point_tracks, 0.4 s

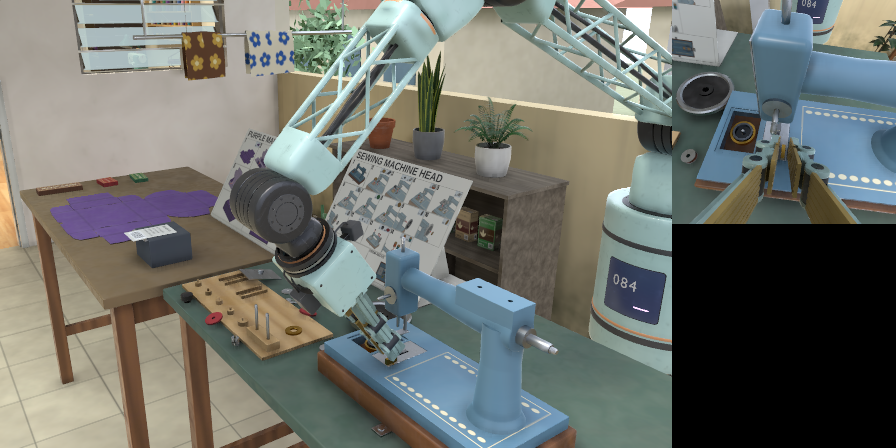R 82 193 1011, 50 64 58, 57 27 -78, 14. Base. Camera 610, -1 -95 -32
0: (349.8, 299.2, 0.941)
1: (378.9, 337.1, 1.024)
2: (392.1, 345.8, 0.997)
base: (0.000, 0.000, 0.000)

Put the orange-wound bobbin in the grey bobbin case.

0: (327.2, 269.1, 0.926)
1: (354.8, 310.6, 1.014)
2: (372.0, 326.2, 0.969)
